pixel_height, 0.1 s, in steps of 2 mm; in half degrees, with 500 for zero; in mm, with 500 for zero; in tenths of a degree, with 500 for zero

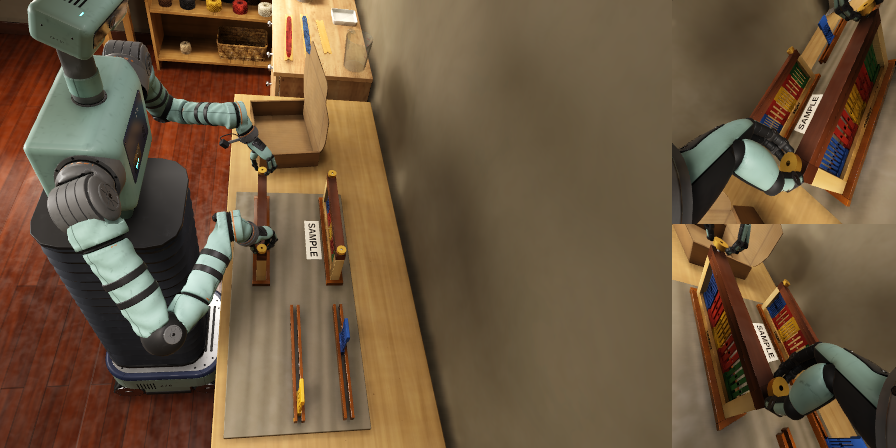R -57 1073 737, -1 100 0, 82 0 58, 23, tips 12 20 105, 20 55 105, 6 57 106. L -86 1073 1042, 0 100 0, -95 0 31, 23, tips 13 -21 104, 20 -57 105, 5 -58 105. Base. Camera 2058, 11 78 62, 99 -14 0

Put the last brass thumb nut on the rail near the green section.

R260247492500460500505t500497500i500503500m500503500 L261169492500489500504t499502500i499499500m500498500 B500500500
